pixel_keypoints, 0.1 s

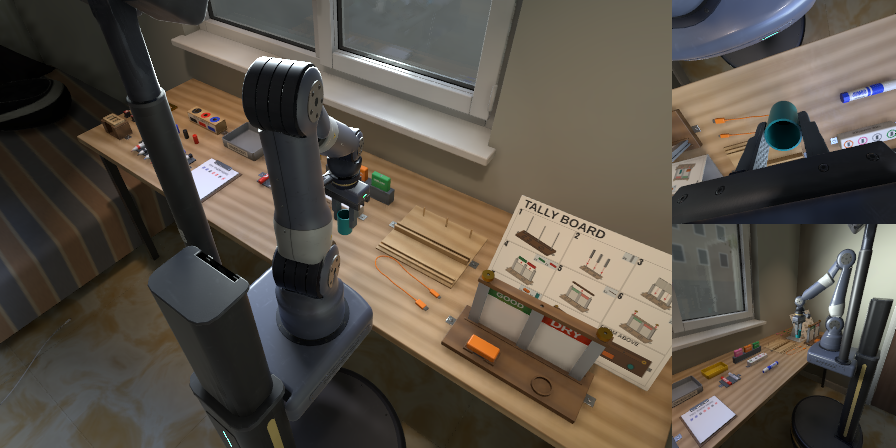R 23 -13 1113, 3 70 71, -78 -43 45, 37. Base. Camera 1792, -4 -71 -71

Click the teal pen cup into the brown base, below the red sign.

R531451473538513476522501473 B500500500
